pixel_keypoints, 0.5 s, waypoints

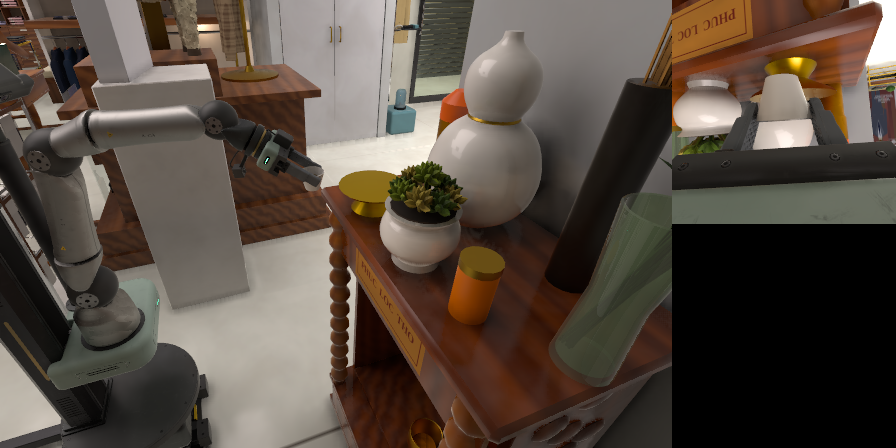R -47 -110 779, 85 44 30, -1 -55 83, 53. Camera 1190, 0 -83 -55

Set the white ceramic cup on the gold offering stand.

R463354481512405488510388482
